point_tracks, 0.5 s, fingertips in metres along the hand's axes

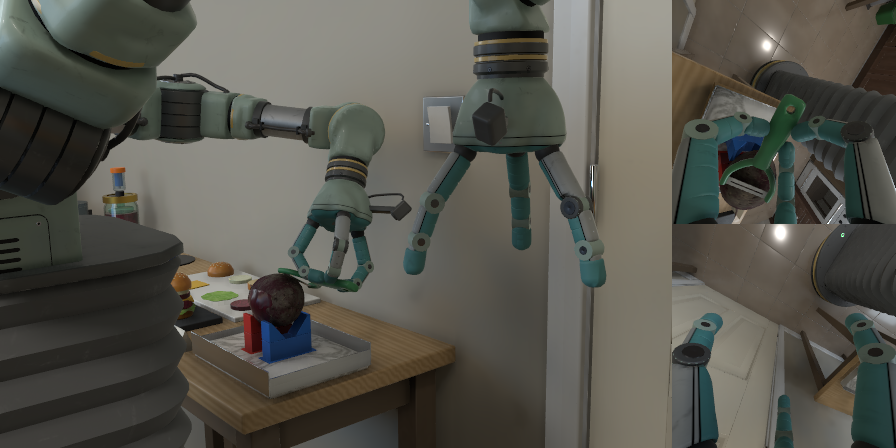R 148 26 617, 3 98 17, -61 -12 78, 142, tips 0 -82 147, 71 41 147, -71 41 147. L -12 85 979, -16 94 -30, 19 -27 -94, 21, tips 0 17 131, 23 -12 133, -12 -3 129. Base. Camera 386, -3 -98 -17
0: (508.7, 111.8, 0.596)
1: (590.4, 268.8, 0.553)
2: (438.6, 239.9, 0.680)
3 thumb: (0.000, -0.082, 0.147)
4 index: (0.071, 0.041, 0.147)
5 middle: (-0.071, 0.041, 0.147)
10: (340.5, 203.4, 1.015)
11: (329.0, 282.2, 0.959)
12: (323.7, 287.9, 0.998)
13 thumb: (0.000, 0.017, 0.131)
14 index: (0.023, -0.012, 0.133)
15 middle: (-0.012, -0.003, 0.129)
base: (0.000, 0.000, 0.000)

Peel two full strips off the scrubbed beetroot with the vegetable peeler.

0: (508.4, 111.7, 0.596)
1: (590.3, 268.7, 0.553)
2: (438.6, 239.9, 0.680)
10: (355.0, 236.0, 0.962)
11: (318.3, 318.8, 0.949)
12: (317.7, 315.9, 0.975)
13 thumb: (0.000, 0.014, 0.128)
14 index: (0.011, -0.007, 0.126)
15 middle: (-0.008, -0.008, 0.130)
